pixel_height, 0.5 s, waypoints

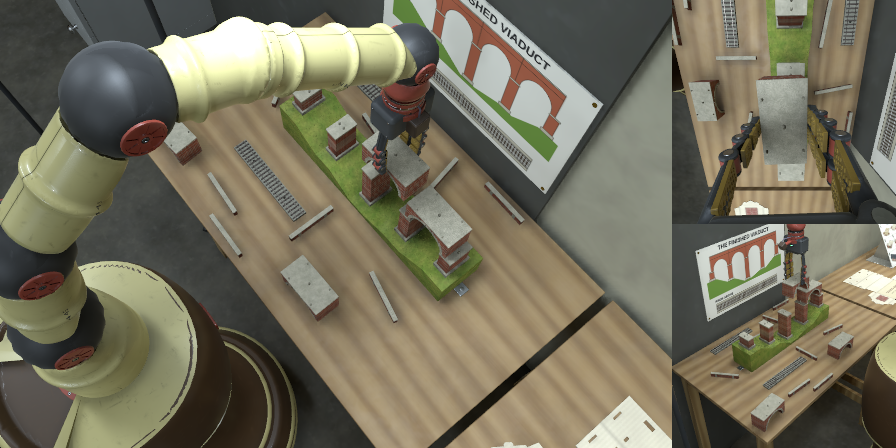R 79 1010 544, 0 100 -1, 76 1 65, 57. Base. Camera 1298, -2 93 38, 100 3 0

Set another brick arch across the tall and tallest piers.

R395162225501504499491 B500500500
